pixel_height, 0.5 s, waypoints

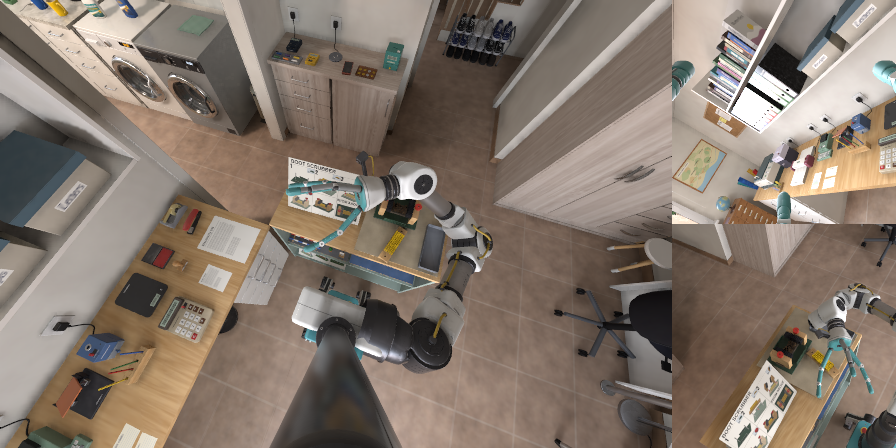R -88 462 214, -96 -2 -27, -5 100 8, 175, tips 0 -96 200, 83 48 200, -83 48 200. Base. Camera 1185, 0 93 36, 100 0 0

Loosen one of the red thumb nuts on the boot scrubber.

R326157757325488510500t500500500m500500500 B500500500
